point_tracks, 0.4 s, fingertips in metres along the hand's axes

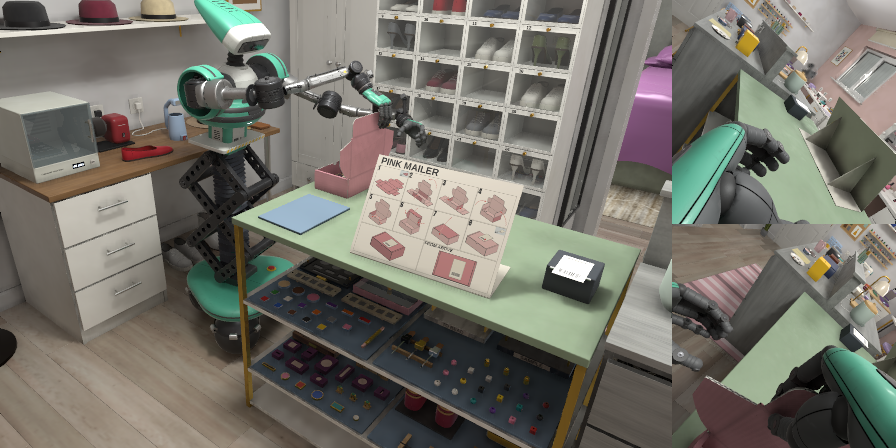R 174 -373 1926, 6 92 39, 87 14 -46, 3, tips 15 38 124, 21 56 125, 4 56 125, -12 51 122, -27 54 109. L 284 -344 2010, -46 53 -71, -89 -21 41, 60, tips 15 -9 125, 21 -84 125, 4 -84 125, -12 -85 122, -27 -87 109. Base. Camera 1594, 3 -90 -44
0: (380.6, 90.6, 1.878)
1: (378.6, 123.1, 1.931)
2: (384.2, 123.5, 1.920)
3 thumb: (0.015, 0.038, 0.124)
4 index: (0.021, 0.056, 0.125)
5 middle: (0.004, 0.056, 0.125)
6 ring: (-0.012, 0.051, 0.122)
7 little: (-0.027, 0.054, 0.109)
10: (418.3, 123.0, 2.095)
11: (398.1, 133.6, 2.026)
12: (417.4, 136.4, 1.993)
13 thumb: (0.015, -0.009, 0.125)
14 index: (0.021, -0.084, 0.125)
15 middle: (0.004, -0.084, 0.125)
16 ring: (-0.012, -0.085, 0.122)
17 little: (-0.027, -0.087, 0.109)
base: (0.000, 0.000, 0.000)

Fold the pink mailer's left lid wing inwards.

0: (380.6, 91.3, 1.880)
1: (378.9, 123.8, 1.932)
2: (383.8, 124.1, 1.923)
3 thumb: (0.017, 0.059, 0.116)
4 index: (0.020, 0.045, 0.121)
5 middle: (0.004, 0.050, 0.123)
6 ring: (-0.012, 0.050, 0.121)
7 little: (-0.027, 0.051, 0.109)
10: (404.8, 123.1, 2.093)
11: (384.4, 133.7, 2.023)
12: (403.5, 136.6, 1.991)
17 little: (-0.028, -0.086, 0.109)
